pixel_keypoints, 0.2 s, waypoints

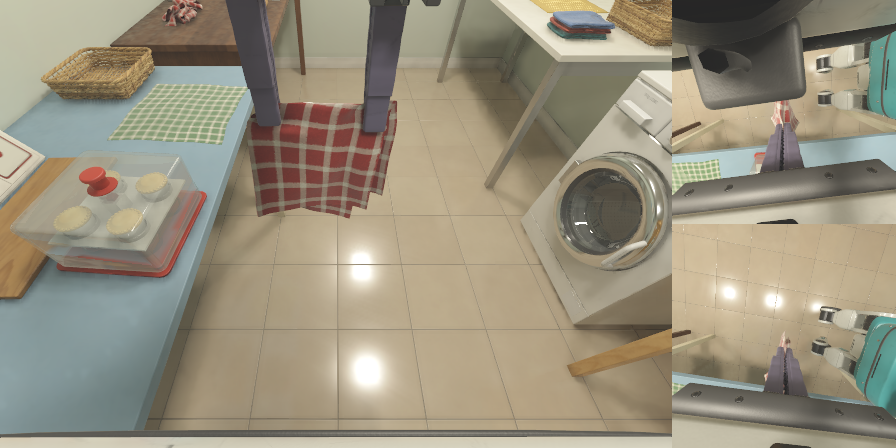R 43 -120 318, 0 61 79, 2 79 -61, 3. L -74 -124 310, 0 61 79, 3 79 -61, 2. Base. Head 0 52. Camera 1298, 0 -62 -79

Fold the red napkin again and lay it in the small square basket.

R554138503536329506538350498 L404125504431336507433323498 B527500500 E499500
